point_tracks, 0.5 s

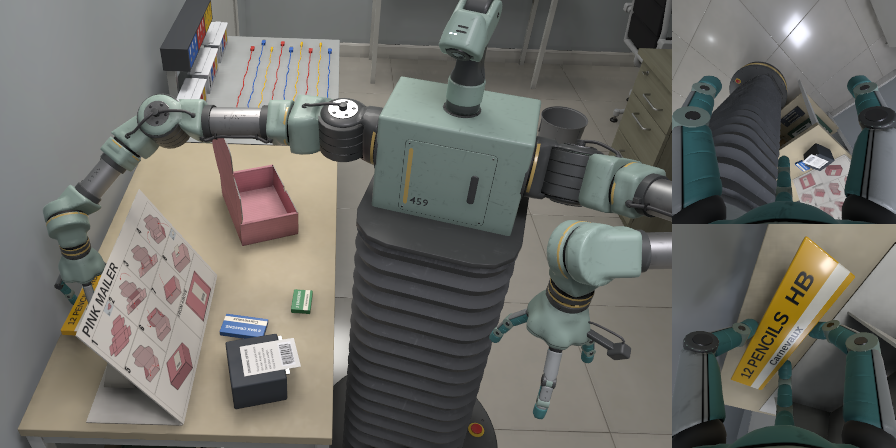R -550 172 1411, -3 77 63, 100 6 -3, 61, tips 0 -41 147, 32 20 145, -31 20 146. L 316 218 965, -3 77 64, -26 61 -75, 142, tips 0 82 146, 71 -41 147, -71 -41 147. Base. Camera 1105, 3 -77 -64
0: (79.0, 260.3, 1.335)
1: (73.7, 298.2, 1.412)
2: (109.0, 300.5, 1.410)
3: (0.000, -0.041, 0.147)
4: (0.032, 0.020, 0.145)
5: (-0.031, 0.020, 0.146)
10: (560.5, 311.9, 0.888)
11: (539.2, 408.3, 0.904)
12: (540.7, 326.0, 1.025)
13: (0.000, 0.082, 0.146)
14: (0.071, -0.041, 0.147)
15: (-0.071, -0.041, 0.147)
base: (0.000, 0.000, 0.000)

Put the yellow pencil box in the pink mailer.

0: (66.9, 199.3, 1.229)
1: (65.4, 244.1, 1.306)
2: (96.5, 245.8, 1.305)
3: (0.000, -0.029, 0.144)
4: (0.028, 0.012, 0.144)
5: (-0.027, 0.010, 0.144)
10: (561.3, 311.4, 0.888)
11: (539.9, 407.8, 0.904)
12: (541.4, 325.6, 1.026)
14: (0.070, -0.041, 0.147)
15: (-0.070, -0.041, 0.147)
